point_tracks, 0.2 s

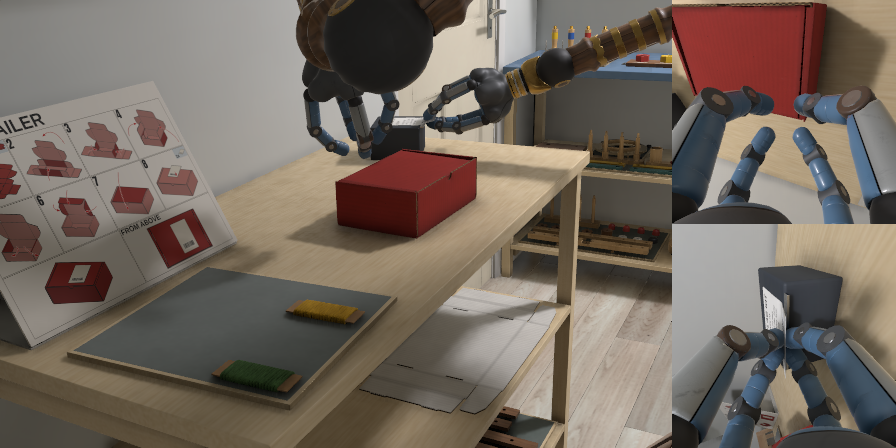R 215 -236 1839, -89 33 31, 15 86 -49, 3, tips 0 -11 179, 12 0 178, 0 11 178, -11 0 179. L 38 -139 1373, 22 75 62, 25 57 -78, 36, tips 0 28 179, 28 0 179, 0 -28 178, -28 0 179. Base. Camera 485, -5 -94 -33
0: (483.0, 96.0, 1.802)
1: (430.8, 112.5, 1.845)
2: (432.9, 120.6, 1.834)
3: (0.000, -0.011, 0.179)
4: (0.012, 0.000, 0.178)
5: (0.000, 0.011, 0.178)
6: (-0.011, 0.000, 0.179)
10: (342.5, 76.4, 1.298)
11: (362.7, 147.3, 1.351)
12: (353.4, 130.6, 1.395)
13: (0.000, 0.028, 0.179)
14: (0.028, 0.000, 0.179)
15: (0.000, -0.028, 0.178)
16: (-0.028, 0.000, 0.179)
base: (0.000, 0.000, 0.000)

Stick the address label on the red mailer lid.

0: (486.5, 90.6, 1.797)
1: (434.2, 107.8, 1.839)
2: (436.1, 115.0, 1.829)
3: (0.000, -0.002, 0.173)
4: (-0.002, 0.000, 0.171)
5: (0.000, -0.002, 0.171)
6: (0.004, 0.000, 0.171)
10: (342.7, 76.2, 1.298)
11: (362.9, 147.2, 1.350)
12: (353.5, 130.4, 1.395)
13: (0.000, 0.028, 0.178)
15: (0.000, -0.028, 0.179)
